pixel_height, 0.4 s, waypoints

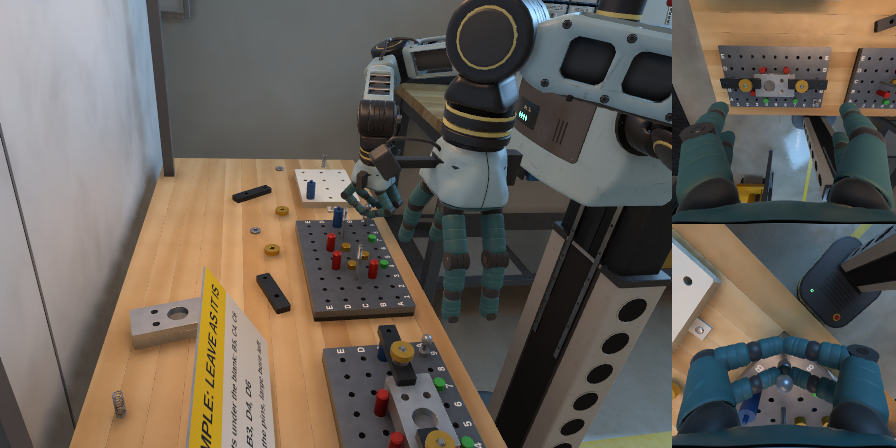R 117 478 884, 8 99 11, 81 0 -58, 0, tips 19 -6 107, 19 6 107, -19 11 109, -19 -11 109. L 133 266 397, 0 100 0, -18 0 98, 112, tips 19 66 131, 19 -66 131, -19 -66 131, -19 66 131. Base. Camera 516, 4 50 87, 100 -9 0

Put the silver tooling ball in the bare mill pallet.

R369217032500500500501t500501500i500501500m500498498r500503498 L442263251 B500500500
